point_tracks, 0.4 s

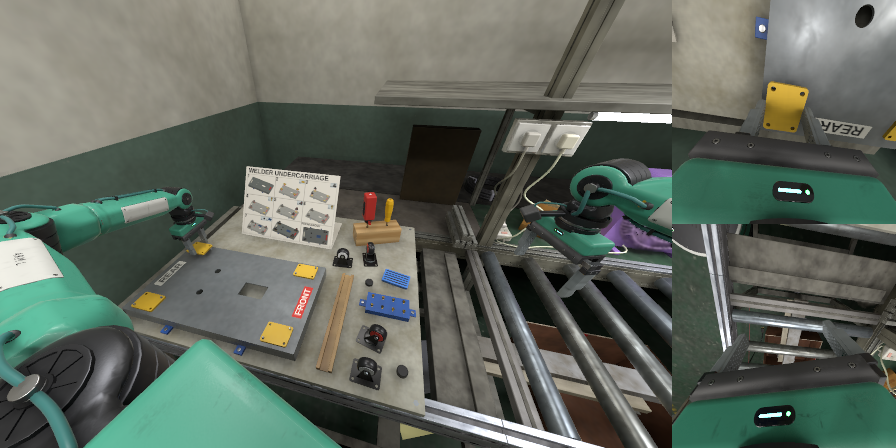R 454 100 495, 1 81 59, -8 -59 80, 110. L -519 84 847, 0 80 60, -23 58 -78, 53. Base. Camera 640, 0 -81 -59
0: (573.9, 224.5, 0.424)
1: (567.0, 292.8, 0.443)
2: (518.5, 248.1, 0.547)
10: (185.2, 219.4, 0.775)
11: (190.7, 251.7, 0.818)
12: (204.4, 239.0, 0.875)
base: (0.000, 0.000, 0.000)

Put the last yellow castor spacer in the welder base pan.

0: (574.1, 224.6, 0.424)
1: (567.1, 292.9, 0.443)
2: (518.7, 248.2, 0.547)
10: (186.4, 221.9, 0.782)
11: (192.9, 252.8, 0.829)
12: (204.5, 242.0, 0.877)
